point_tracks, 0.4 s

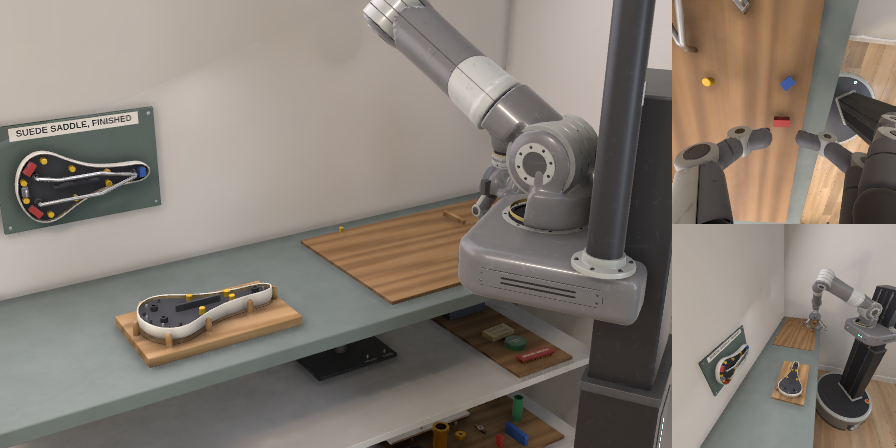R 363 37 1919, 1 93 37, 56 30 -77, 28, tips 0 -27 158, 30 123 159, 0 24 160, -30 123 159. Base. Camera 803, -1 -93 -37
0: (503.5, 188.4, 1.875)
1: (492.4, 236.5, 1.938)
2: (507.6, 243.3, 1.901)
3: (0.000, -0.027, 0.158)
4: (0.030, 0.123, 0.159)
5: (0.000, 0.024, 0.160)
6: (-0.030, 0.123, 0.159)
base: (0.000, 0.000, 0.000)

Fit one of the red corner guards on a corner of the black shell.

0: (500.8, 200.2, 1.887)
1: (489.6, 247.6, 1.949)
2: (505.1, 254.7, 1.912)
4: (0.030, 0.126, 0.156)
5: (0.000, 0.025, 0.160)
6: (-0.030, 0.125, 0.157)
